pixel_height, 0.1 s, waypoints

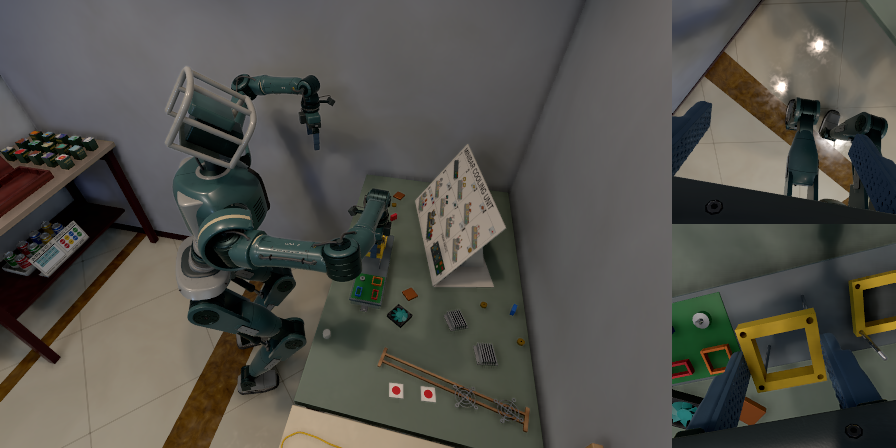R 111 902 821, 0 100 -1, 25 1 97, 56. L -106 731 1239, 0 100 0, 27 0 -96, 110. Base. Camera 1011, -2 69 72, 100 2 0

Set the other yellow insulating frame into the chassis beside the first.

R374248098500501500490 L312138280 B500500501
